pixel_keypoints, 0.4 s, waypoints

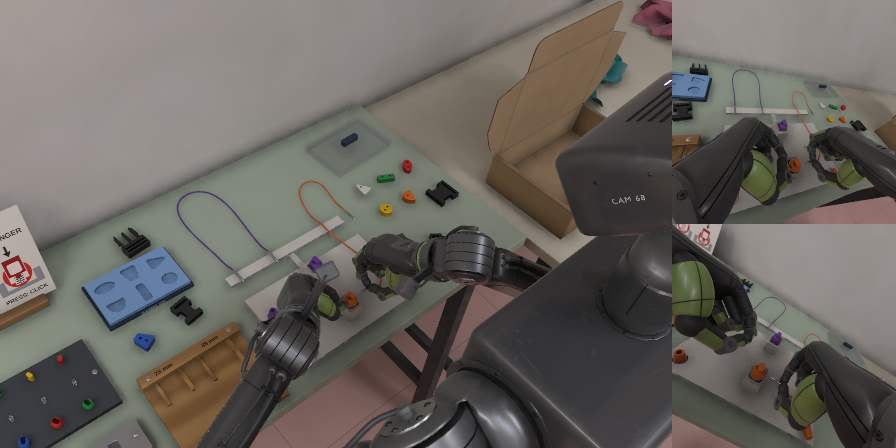R 54 105 1081, -29 64 71, -63 -69 36, 0, tips 18 37 106, 19 52 108, 7 45 62, -10 43 56, -22 42 51. L 2 113 1018, 63 13 77, 64 49 -60, 0, tips 17 -41 104, 19 -51 106, 6 -44 64, -10 -42 57, -22 -41 52. Base. Camera 901, 8 -67 -74

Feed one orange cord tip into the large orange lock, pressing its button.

R556528499534600500526586500t503522484i505479483m500500500r500500500l501499501 L448602500t500503501i500497501m500500497r500499498l500499498 B500500500
